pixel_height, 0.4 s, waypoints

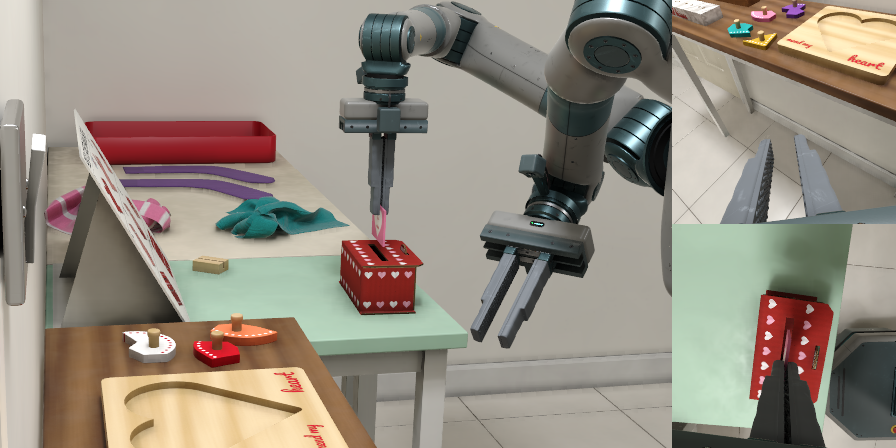R 81 389 1695, 0 100 0, 98 0 18, 2. L 200 433 1249, -44 60 -67, -84 -1 54, 24. Base. Camera 538, 1 24 97, 100 -3 0

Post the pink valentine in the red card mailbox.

R379219127500499500498 L492330105 B500500500
